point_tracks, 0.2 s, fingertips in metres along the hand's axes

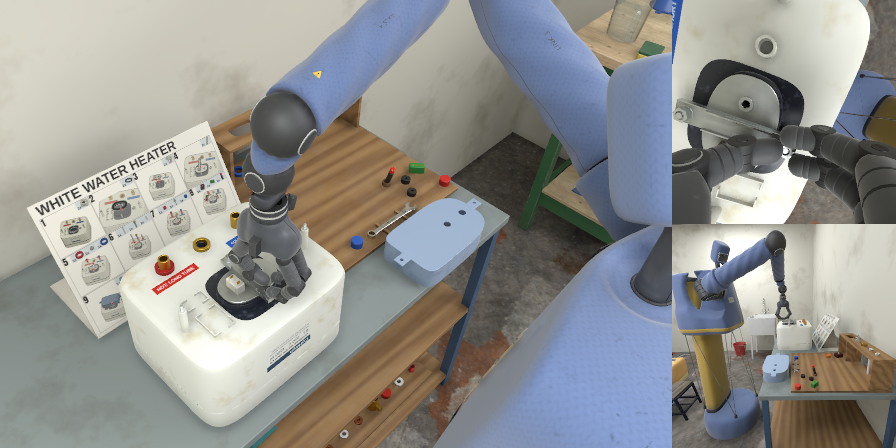R -118 108 1128, -7 71 70, 89 36 -28, 0, tips 0 -13 159, 15 6 158, -15 15 161. Base. Camera 1113, 7 -71 -70
0: (268.0, 237.0, 1.044)
1: (263.3, 282.4, 1.131)
2: (273.2, 286.9, 1.125)
3 thumb: (0.000, -0.013, 0.159)
4 index: (0.015, 0.006, 0.158)
5 middle: (-0.015, 0.015, 0.161)
base: (0.000, 0.000, 0.000)

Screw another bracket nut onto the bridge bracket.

0: (269.0, 238.2, 1.042)
1: (265.9, 282.2, 1.131)
2: (272.5, 289.4, 1.121)
3 thumb: (0.000, -0.007, 0.155)
5 middle: (-0.015, 0.006, 0.157)
